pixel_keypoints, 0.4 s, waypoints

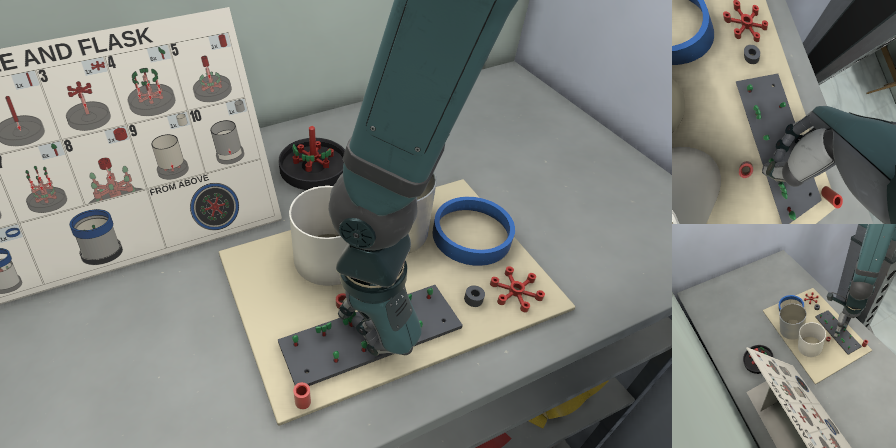R 26 128 650, -43 33 84, 66 75 5, 0, tips 20 24 125, 20 39 114, 6 40 63. Base. Camera 573, -1 -70 -72

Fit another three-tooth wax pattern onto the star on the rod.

R575627497516648498525662498t501502500i500501500m500500500 B500500500
